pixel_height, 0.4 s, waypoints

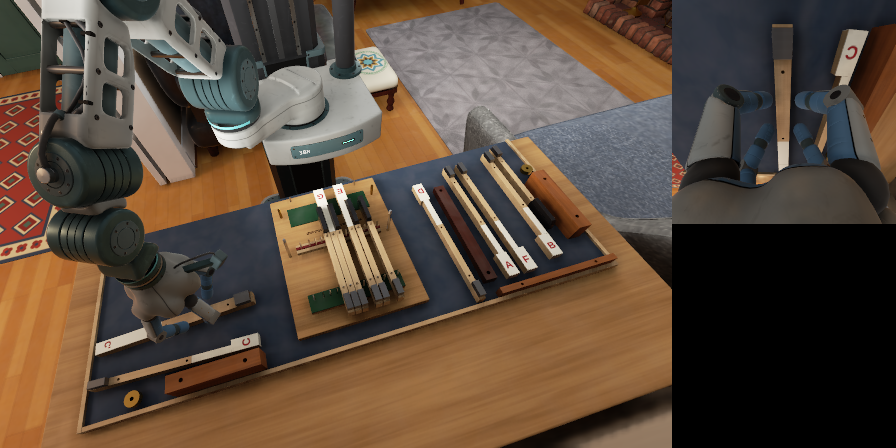R -300 563 198, 0 100 0, -44 0 -90, 48, tips 0 -34 157, 33 0 157, 0 33 158, -33 0 157. Base. Camera 621, -5 83 56, 100 6 0

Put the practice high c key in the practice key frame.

R197311038500500500498t500502500i498500500m500498500r502500500
